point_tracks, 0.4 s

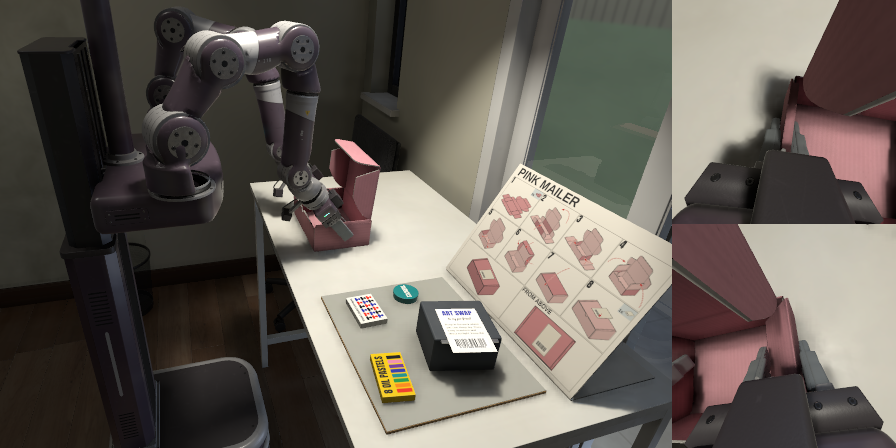R 19 13 1203, 51 58 64, 30 57 -76, 42. L -31 -65 1396, 55 64 53, 29 45 -84, 13. Base. Camera 1433, 4 -89 -46
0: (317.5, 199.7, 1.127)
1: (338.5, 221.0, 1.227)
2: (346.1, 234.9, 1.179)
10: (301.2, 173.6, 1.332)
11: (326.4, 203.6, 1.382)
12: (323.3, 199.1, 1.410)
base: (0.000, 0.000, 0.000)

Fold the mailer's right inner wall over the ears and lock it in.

0: (318.2, 201.6, 1.138)
1: (341.9, 228.4, 1.221)
2: (347.0, 235.7, 1.187)
10: (300.1, 176.2, 1.336)
11: (325.8, 205.0, 1.388)
12: (323.3, 201.3, 1.411)
